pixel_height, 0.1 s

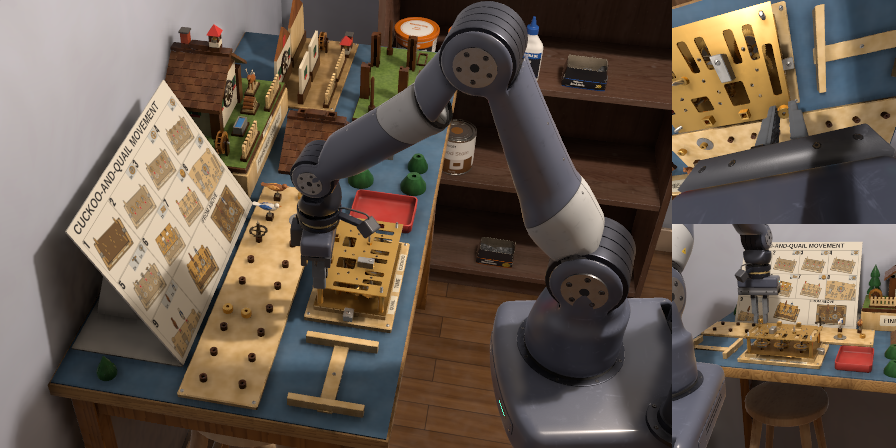R -20 1075 1111, 1 100 0, -11 0 -99, 16. Camera 1160, 0 65 76, 100 0 0

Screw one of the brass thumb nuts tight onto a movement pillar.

R319275084500451500515
